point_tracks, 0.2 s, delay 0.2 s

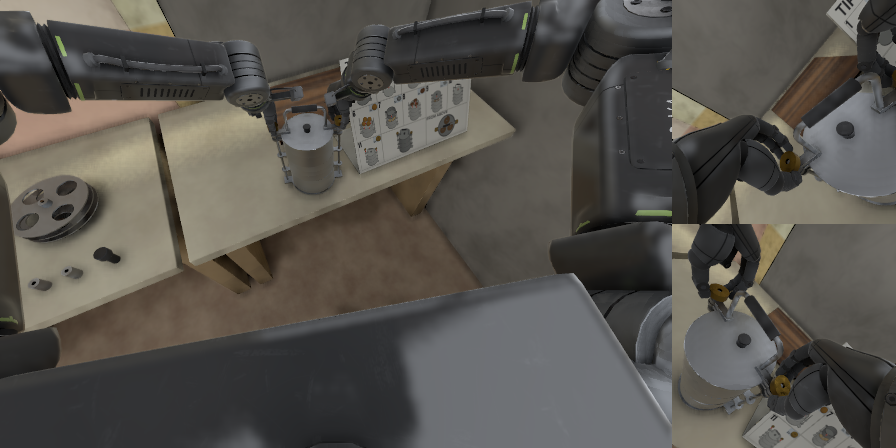R 8 -246 586, 2 47 88, -46 -78 43, 23, tips 12 21 104, 20 58 105, 5 57 105, -8 34 48, -18 35 43. L -149 -228 576, 1 47 88, 22 86 -46, 25, tips 14 -21 105, 21 -58 105, 4 -58 106, -8 -35 48, -18 -35 43. Base. Camera 617, 0 -46 -89
0: (338.2, 67.0, 0.481)
1: (342.7, 124.6, 0.577)
2: (334.2, 113.7, 0.596)
3: (0.012, 0.021, 0.104)
4: (0.020, 0.058, 0.105)
5: (0.005, 0.057, 0.105)
6: (-0.008, 0.034, 0.048)
7: (-0.018, 0.035, 0.043)
10: (256.1, 73.3, 0.470)
11: (271.9, 131.6, 0.566)
12: (270.0, 118.6, 0.586)
13: (0.014, -0.021, 0.105)
14: (0.021, -0.058, 0.105)
15: (0.004, -0.058, 0.106)
16: (-0.008, -0.035, 0.048)
17: (-0.018, -0.035, 0.043)
base: (0.000, 0.000, 0.000)

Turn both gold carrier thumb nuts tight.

0: (340.1, 65.7, 0.479)
1: (346.4, 121.2, 0.580)
2: (331.6, 113.8, 0.592)
3: (0.012, 0.022, 0.104)
4: (0.020, 0.056, 0.105)
5: (0.005, 0.055, 0.105)
6: (-0.008, 0.035, 0.048)
7: (-0.018, 0.035, 0.042)
10: (257.3, 73.1, 0.468)
11: (277.1, 129.8, 0.567)
12: (266.5, 119.4, 0.583)
14: (0.020, -0.057, 0.105)
15: (0.005, -0.059, 0.106)
